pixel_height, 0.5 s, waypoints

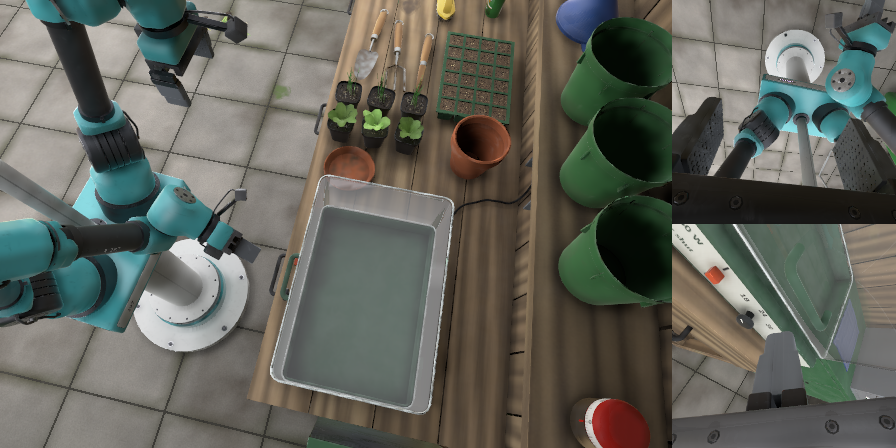R -187 873 273, 77 55 -34, 41 -82 -40, 0. L -239 528 475, 0 100 0, -25 0 -97, 94. Camera 1065, 0 93 37, 100 0 0

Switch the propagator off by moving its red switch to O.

R275253107476472485501
